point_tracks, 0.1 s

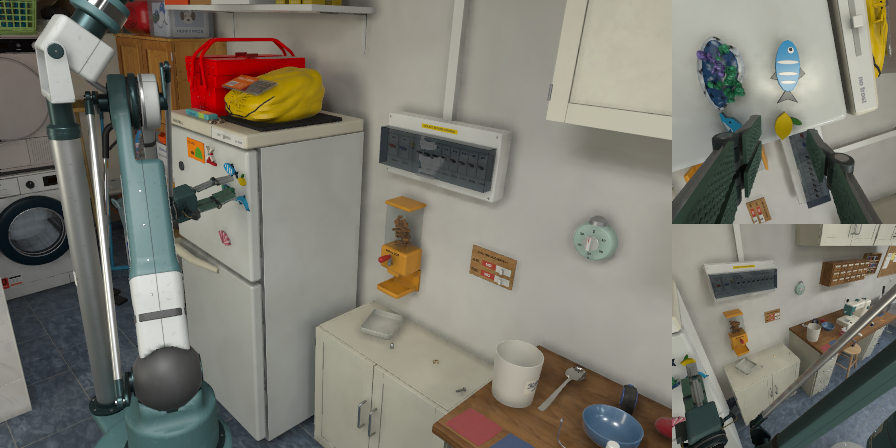R -393 -131 1846, 74 -36 57, 11 -77 -63, 58. Camera 1845, 3 -93 -37
0: (195.5, 197.6, 1.778)
1: (225.8, 195.3, 1.870)
2: (225.2, 177.7, 1.821)

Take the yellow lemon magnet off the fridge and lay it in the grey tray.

0: (196.5, 196.4, 1.778)
1: (226.7, 194.6, 1.871)
2: (226.4, 176.9, 1.823)
